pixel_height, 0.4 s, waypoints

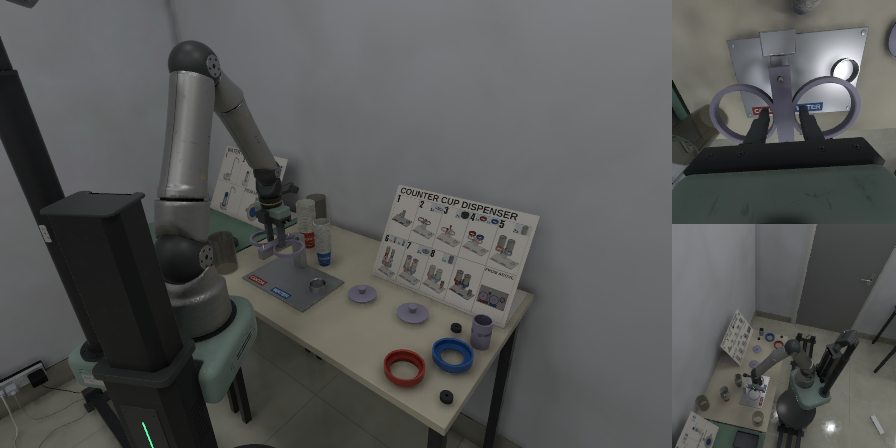R -211 556 1047, 0 100 0, 76 0 -65, 42. Base. Camera 700, -2 44 90, 100 5 0

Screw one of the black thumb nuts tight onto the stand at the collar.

R278235169 B500500500
